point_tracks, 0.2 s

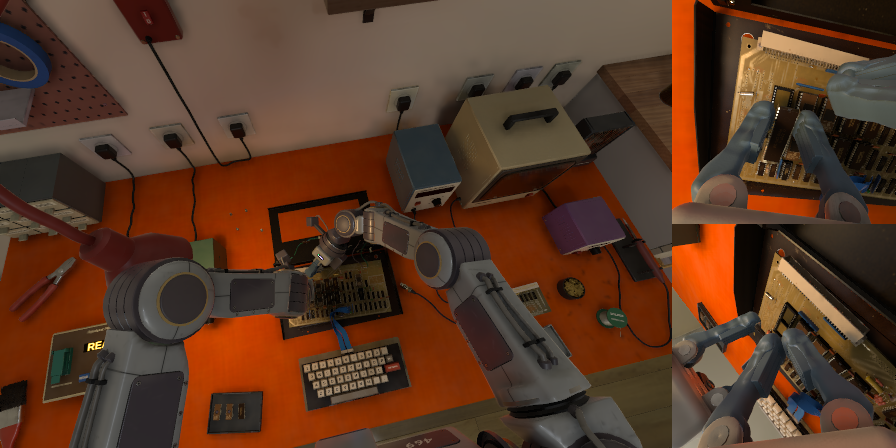R -62 120 736, -55 69 48, 42 -27 87, 0. L -90 163 729, -3 12 99, 99 -12 4, 15. Base. Camera 786, 0 -37 -93
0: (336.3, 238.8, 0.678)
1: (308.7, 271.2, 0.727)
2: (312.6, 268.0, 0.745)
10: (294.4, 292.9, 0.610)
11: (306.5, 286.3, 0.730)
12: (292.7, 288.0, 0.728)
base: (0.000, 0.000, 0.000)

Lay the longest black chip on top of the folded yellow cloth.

0: (353.6, 234.9, 0.653)
1: (323.9, 268.7, 0.702)
2: (327.6, 265.4, 0.720)
10: (292.4, 278.8, 0.589)
11: (305.4, 283.2, 0.705)
12: (292.0, 284.8, 0.703)
